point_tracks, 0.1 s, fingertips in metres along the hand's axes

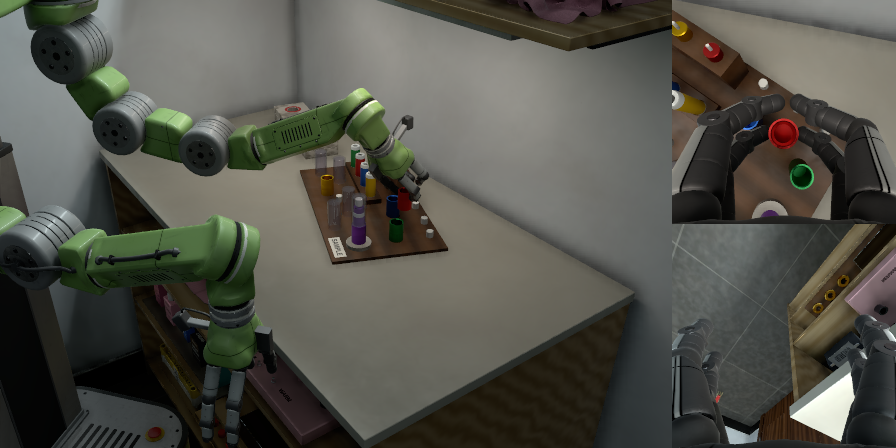R -136 250 988, 1 86 51, 28 -49 83, 126, tips 18 -74 147, 18 74 147, -18 74 147, -18 -74 147. L 152 -79 1423, 44 47 77, 70 36 -62, 4, tips 18 12 144, 18 -7 142, -18 -20 146, -18 20 146. Base. Camera 1556, -1 -86 -51
0: (233.6, 331.3, 0.927)
1: (219.3, 433.9, 0.927)
2: (259.3, 362.8, 1.048)
3 thumb: (0.018, -0.074, 0.147)
4 index: (0.018, 0.074, 0.147)
5 middle: (-0.018, 0.074, 0.147)
6 ring: (-0.018, -0.074, 0.147)
10: (385.9, 153.6, 1.331)
11: (412.4, 187.0, 1.415)
12: (403.7, 183.3, 1.430)
13 thumb: (0.018, 0.012, 0.144)
14 index: (0.018, -0.007, 0.142)
15 middle: (-0.018, -0.020, 0.146)
16 ring: (-0.018, 0.020, 0.146)
base: (0.000, 0.000, 0.000)

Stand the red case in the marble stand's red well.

0: (233.3, 331.1, 0.927)
1: (219.1, 433.7, 0.928)
2: (259.1, 362.6, 1.048)
10: (377.7, 134.3, 1.347)
11: (406.8, 169.3, 1.427)
12: (391.9, 163.5, 1.452)
13 thumb: (0.018, 0.019, 0.146)
14 index: (0.018, -0.018, 0.146)
15 middle: (-0.018, -0.018, 0.147)
16 ring: (-0.018, 0.019, 0.146)
base: (0.000, 0.000, -0.001)
